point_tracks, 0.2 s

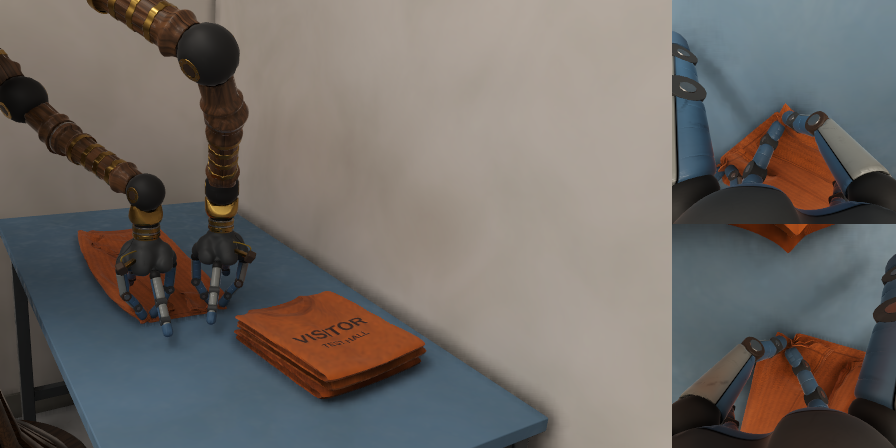R -284 184 1599, -8 95 29, -100 -6 -7, 4, tips 0 -8 180, 145 0 158, 0 16 178, -145 0 158. L -432 200 1506, -7 95 29, -84 10 -53, 3, tips 0 10 180, 142 0 161, 0 -12 180, -146 0 158. Base. Camera 1489, 7 -95 -30
0: (219.4, 252.4, 1.564)
1: (223.1, 299.0, 1.600)
2: (213.2, 298.5, 1.598)
3: (0.000, -0.008, 0.180)
4: (0.145, 0.000, 0.158)
5: (0.000, 0.016, 0.178)
6: (-0.145, 0.000, 0.158)
10: (145.8, 261.2, 1.471)
11: (141.5, 311.1, 1.500)
12: (151.4, 309.4, 1.512)
13: (0.000, 0.010, 0.180)
14: (0.142, 0.000, 0.161)
15: (0.000, -0.012, 0.180)
16: (-0.146, 0.000, 0.158)
base: (0.000, 0.000, 0.000)

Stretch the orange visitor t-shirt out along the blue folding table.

0: (218.7, 253.5, 1.565)
1: (221.6, 300.1, 1.601)
2: (213.4, 299.7, 1.600)
3: (0.000, 0.000, 0.177)
4: (0.145, 0.000, 0.159)
5: (0.000, 0.010, 0.175)
6: (-0.145, 0.000, 0.159)
10: (145.8, 262.2, 1.472)
11: (141.9, 311.9, 1.502)
12: (150.6, 310.4, 1.513)
13: (0.000, -0.002, 0.173)
14: (0.145, 0.000, 0.159)
15: (0.000, 0.004, 0.170)
16: (-0.143, 0.000, 0.160)
